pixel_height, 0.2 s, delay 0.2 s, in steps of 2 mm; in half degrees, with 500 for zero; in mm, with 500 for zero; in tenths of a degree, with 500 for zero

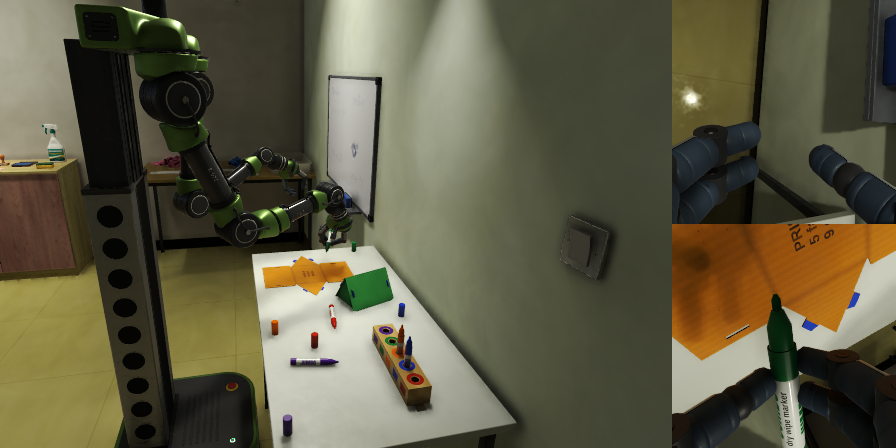R -9 585 1430, -29 84 47, -94 -34 3, 10, tips 0 -12 144, 12 15 147, -12 14 146. L -153 478 1765, 31 84 44, 88 -43 19, 29, tips 0 24 145, 12 -22 146, -12 -22 146. Base. Camera 1458, 1 34 94, 100 -3 0

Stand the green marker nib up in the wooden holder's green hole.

R338235467542540551490t500516493i500484494m500486495 L297188490500500500501t500500501i500500500m500500500 B500500500
